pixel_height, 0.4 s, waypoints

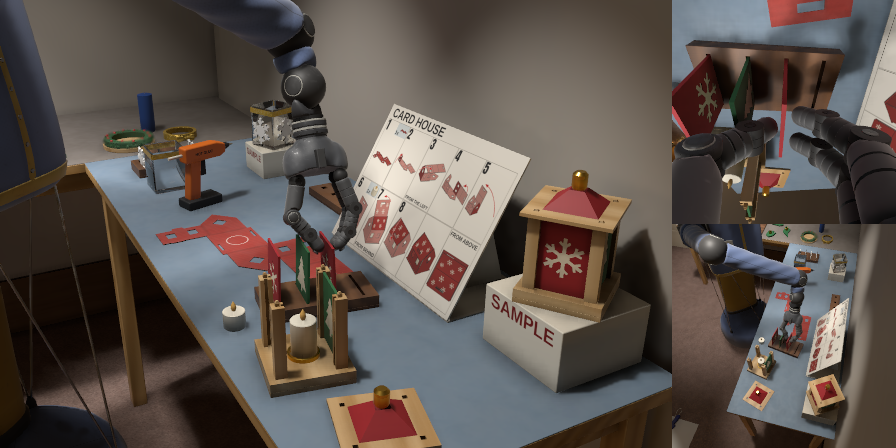R -22 527 1177, 14 93 -35, 95 -3 30, 12, tips 0 -18 177, 15 17 178, -15 17 178. Base. Camera 644, 0 39 92, 100 1 0

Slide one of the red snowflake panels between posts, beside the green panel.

R326239118499499500488t500509500i500493500m500491500 B499501500
